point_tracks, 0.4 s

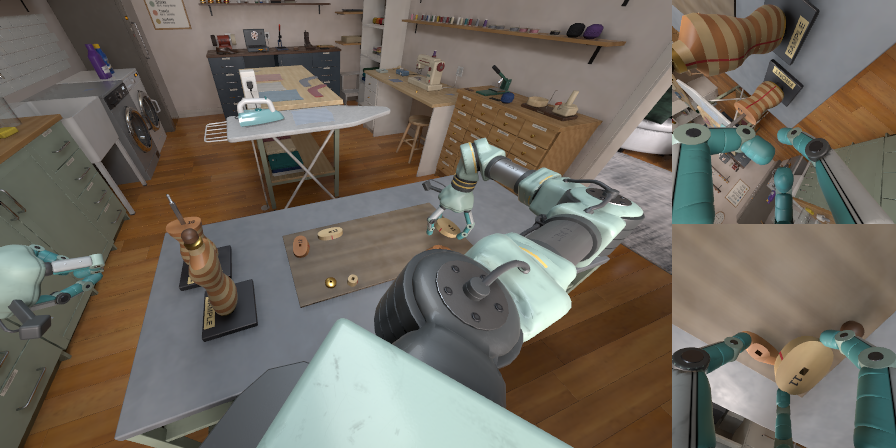R 335 11 773, -6 75 65, 92 -21 34, 88, tips 0 -50 147, 47 26 146, -46 25 146. L -424 90 428, 10 14 98, -12 98 -13, 9, tips 0 0 147, 17 -9 108, -16 -10 108. Base. Head -59 42. Camera 597, 0 -74 -67
0: (456.6, 194.6, 0.694)
1: (428.2, 230.3, 0.754)
2: (454.8, 222.7, 0.791)
3: (0.000, -0.050, 0.147)
4: (0.047, 0.026, 0.146)
5: (-0.046, 0.025, 0.146)
10: (-12.2, 281.1, 0.310)
11: (88.7, 283.5, 0.426)
12: (92.9, 266.3, 0.430)
13: (0.000, 0.000, 0.147)
14: (0.017, -0.009, 0.108)
15: (-0.016, -0.010, 0.108)
base: (0.000, 0.000, 0.000)
head: (-1.026, 0.735)

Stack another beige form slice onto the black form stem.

0: (424.8, 186.9, 0.652)
1: (402.6, 227.3, 0.706)
2: (422.4, 216.3, 0.752)
4: (0.035, 0.024, 0.146)
5: (-0.036, 0.024, 0.146)
10: (-12.2, 281.0, 0.310)
11: (88.8, 283.4, 0.426)
12: (93.0, 266.1, 0.430)
14: (0.017, -0.010, 0.108)
15: (-0.016, -0.009, 0.108)
